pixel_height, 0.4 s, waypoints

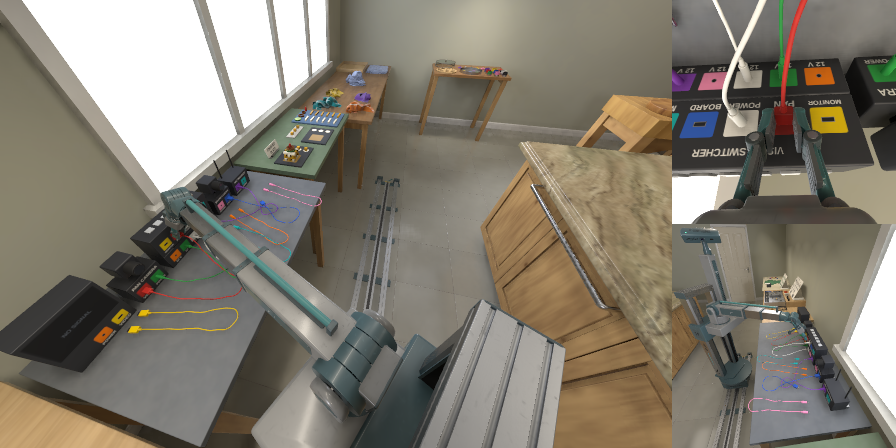R -630 676 594, -48 87 13, -26 0 -97, 20. Base. Camera 805, 0 73 69, 100 0 0

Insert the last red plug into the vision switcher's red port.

R178232129500500500515 B500500500
